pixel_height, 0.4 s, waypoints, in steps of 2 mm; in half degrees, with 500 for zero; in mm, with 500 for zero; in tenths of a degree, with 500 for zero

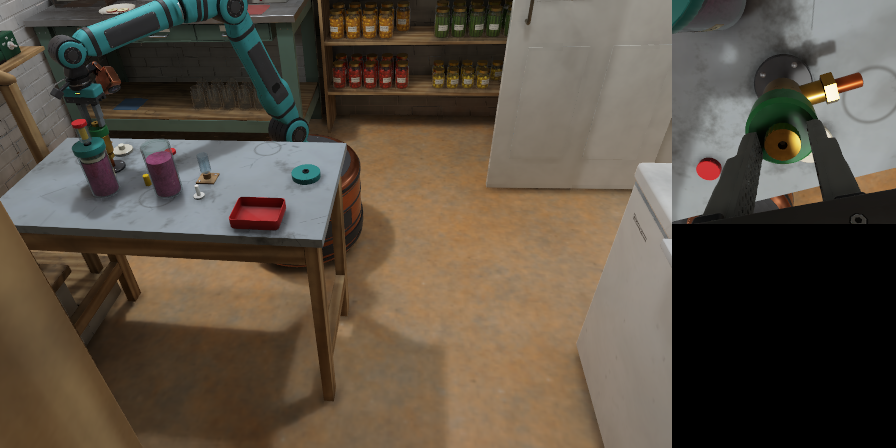R -806 703 1462, 0 100 0, -98 0 21, 35. Base. Camera 1674, -4 62 78, 100 6 0

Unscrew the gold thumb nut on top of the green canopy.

R094121485500449500483
